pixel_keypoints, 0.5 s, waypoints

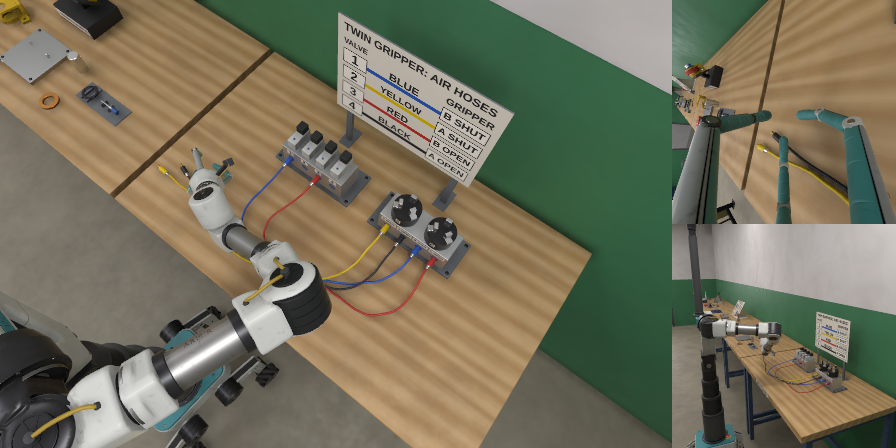R -369 -166 1202, -31 -44 84, 25 82 52, 44, tips 0 -29 199, 25 14 199, -25 14 199. Camera 1998, 1 -38 -92

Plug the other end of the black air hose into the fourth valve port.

R360432518347401516358426512t500500500i500500500m500500500
